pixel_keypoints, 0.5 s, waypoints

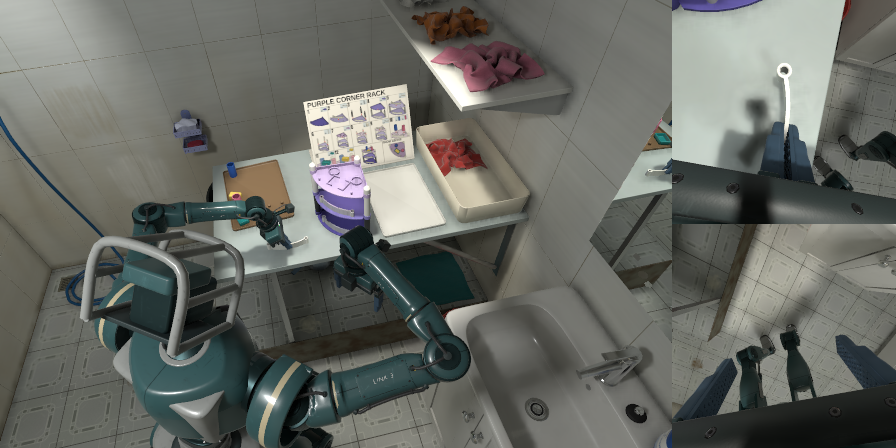R 58 181 1101, 6 67 74, 78 43 -46, 110. L -164 70 1462, 40 57 72, 19 72 -67, 3. Base. Camera 1165, -6 -67 -74

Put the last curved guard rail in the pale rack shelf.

R520561500 L410544438429581436430576432 B500500500
